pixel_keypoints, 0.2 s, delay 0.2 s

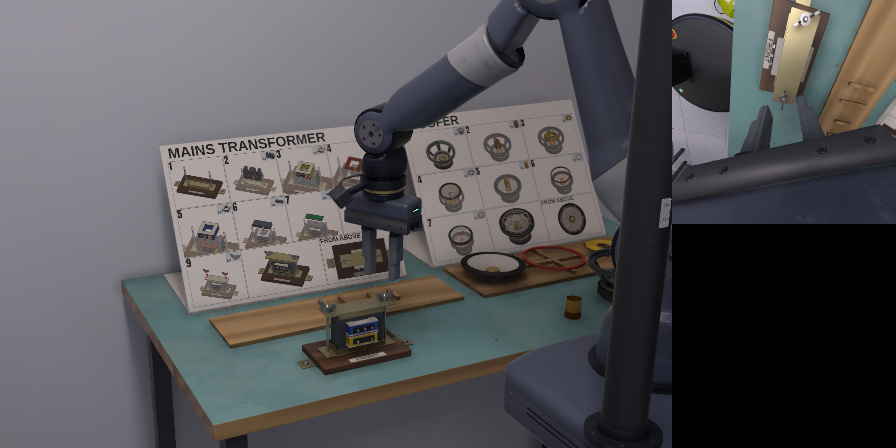R 72 69 1456, 1 94 34, -83 -19 53, 32. Base. Camera 689, 0 -94 -33

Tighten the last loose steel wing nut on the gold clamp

R537442492551551506520555478 B500500500
